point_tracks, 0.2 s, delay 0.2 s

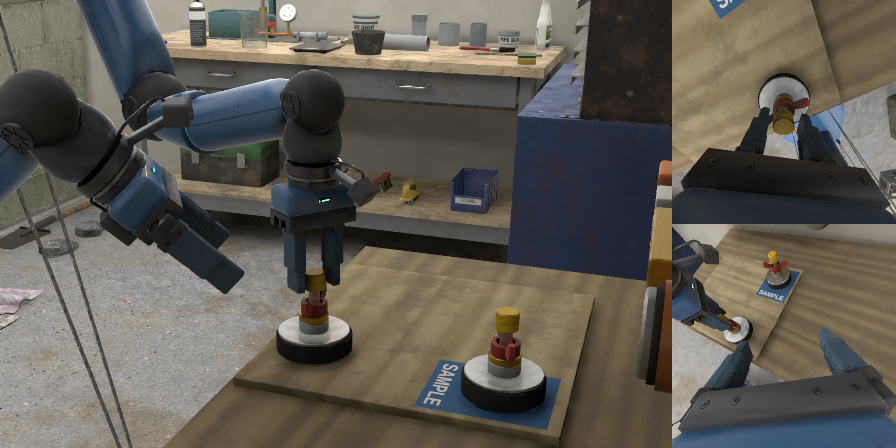R -117 31 910, 69 60 41, 24 35 -91, 94. L -28 67 1140, 0 95 31, -85 16 -51, 41. Camera 1331, 0 -95 -31
0: (124.7, 180.3, 0.861)
1: (211.9, 233.6, 0.962)
2: (225.4, 276.9, 0.859)
10: (312.4, 184.6, 1.102)
11: (291.9, 281.1, 1.124)
12: (333.3, 271.8, 1.155)

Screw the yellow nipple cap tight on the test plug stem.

0: (124.8, 180.3, 0.861)
1: (211.9, 233.7, 0.962)
2: (225.4, 277.0, 0.858)
10: (312.5, 184.7, 1.102)
11: (306.3, 278.2, 1.134)
12: (319.8, 274.7, 1.146)
